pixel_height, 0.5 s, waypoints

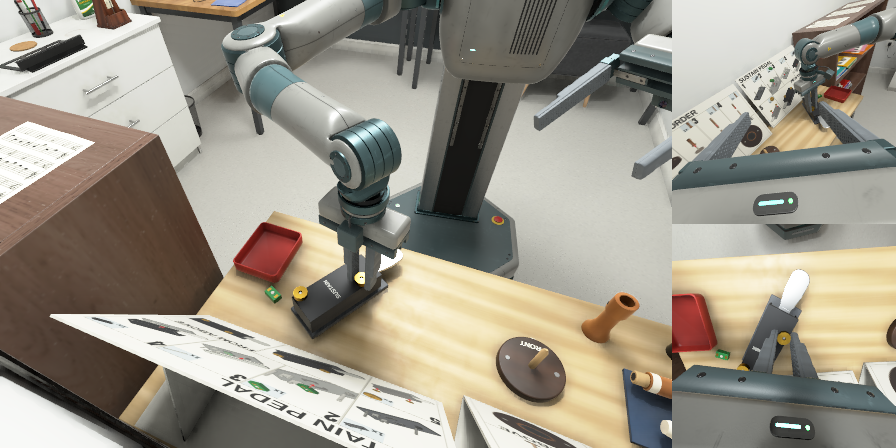R 28 521 359, 1 100 0, 82 -1 -57, 24. L 307 267 383, -82 39 -42, -41 11 90, 128. Base. Camera 590, -2 73 68, 100 3 0

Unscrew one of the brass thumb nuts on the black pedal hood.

R361276070500418500490 L588138324500500500500 B500500500
